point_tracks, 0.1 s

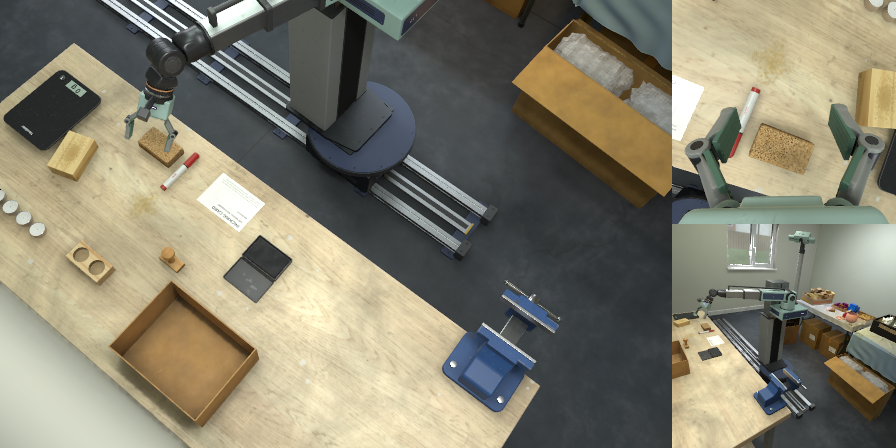R -464 -202 1578, -33 78 53, -94 -31 -13, 86. Camera 2418, 5 -40 -91
0: (156.1, 98.3, 1.515)
1: (168.1, 148.2, 1.585)
2: (126.0, 134.2, 1.571)

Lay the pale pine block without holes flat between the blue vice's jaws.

0: (128.2, 90.7, 1.524)
1: (142.8, 140.7, 1.594)
2: (101.5, 126.7, 1.586)
